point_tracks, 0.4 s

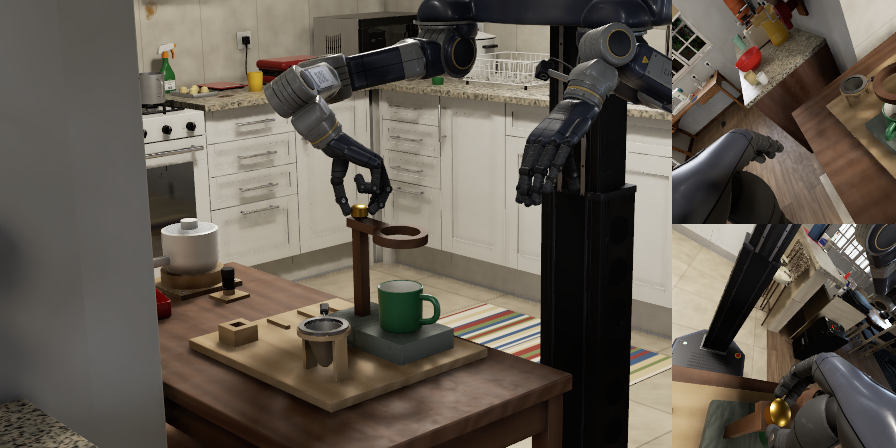R 41 -30 1921, 4 97 24, 97 -9 22, 28, tips 15 24 124, 23 68 125, 6 66 125, -10 40 66, -22 39 59. L 325 -52 1704, 4 97 24, 77 -18 61, 96, tips 15 12 123, 21 -106 124, 4 -106 125, -13 -107 122, -28 -104 102. Base. Camera 1525, -3 -97 -24
0: (356.5, 136.5, 1.893)
1: (345.5, 207.0, 1.916)
2: (372.5, 204.4, 1.926)
3: (0.015, 0.024, 0.124)
4: (0.023, 0.068, 0.125)
5: (0.006, 0.066, 0.125)
6: (-0.010, 0.040, 0.066)
7: (-0.022, 0.039, 0.059)
10: (549.3, 110.6, 1.675)
11: (573.1, 183.0, 1.739)
12: (522.9, 195.3, 1.669)
13: (0.015, 0.012, 0.123)
14: (0.021, -0.106, 0.124)
15: (0.004, -0.106, 0.125)
16: (-0.013, -0.107, 0.122)
17: (-0.028, -0.104, 0.102)
base: (0.000, 0.000, 0.000)

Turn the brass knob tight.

0: (356.4, 136.5, 1.893)
1: (350.6, 206.4, 1.918)
2: (366.8, 204.9, 1.924)
3: (0.016, 0.037, 0.121)
4: (0.023, 0.064, 0.124)
5: (0.006, 0.062, 0.124)
6: (-0.010, 0.040, 0.061)
7: (-0.020, 0.039, 0.055)
10: (549.0, 110.5, 1.676)
11: (572.9, 183.0, 1.740)
12: (522.7, 195.1, 1.669)
